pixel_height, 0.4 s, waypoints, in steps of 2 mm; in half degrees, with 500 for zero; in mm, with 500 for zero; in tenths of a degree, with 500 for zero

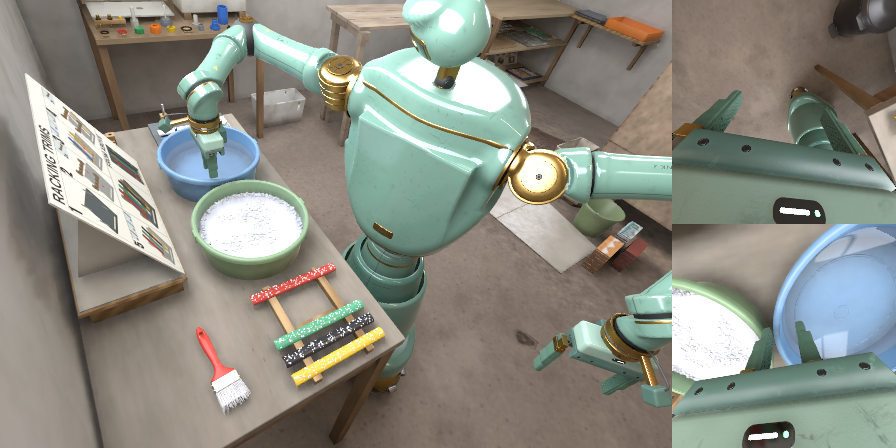R -234 614 764, 1 100 1, -54 0 84, 32. L 517 584 267, 0 100 -1, -96 0 29, 110. Base. Camera 1520, 11 70 70, 99 -15 0

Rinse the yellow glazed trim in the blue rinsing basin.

R222192453500500500500 L573374468 B500500500
